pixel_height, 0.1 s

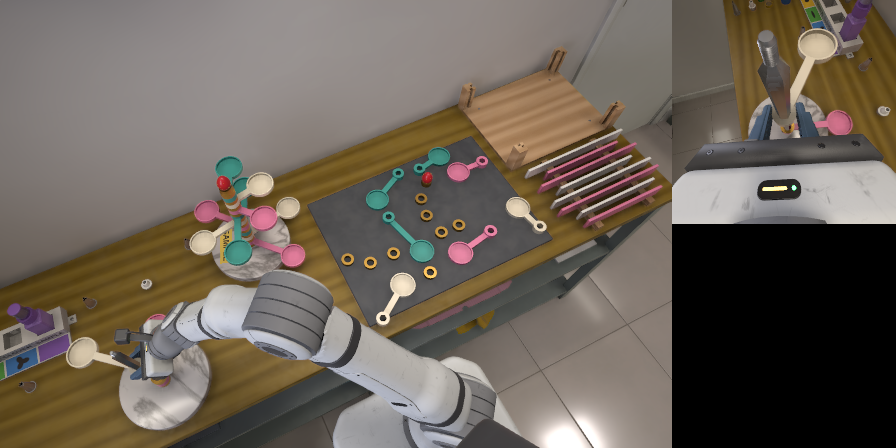R -478 1008 222, -69 70 -18, -25 0 97, 33. Base. Camera 1193, -4 87 48, 100 5 0

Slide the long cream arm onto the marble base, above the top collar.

R144369139500500500495
